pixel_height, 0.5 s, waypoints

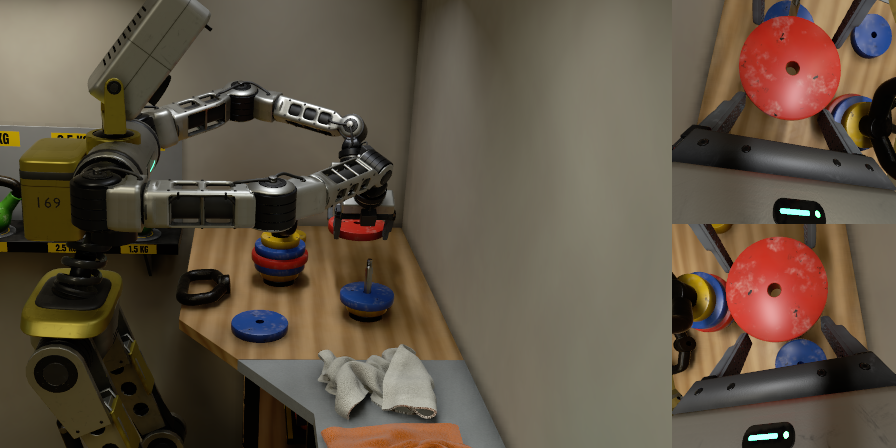R 92 651 1731, -6 86 51, 99 0 11, 97. L 78 651 1844, 5 86 -51, -99 -1 -12, 101. Base. Camera 813, 2 34 94, 100 -6 0

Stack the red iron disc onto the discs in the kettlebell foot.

R376250167505483501495 L364235167495485498492 B500500500
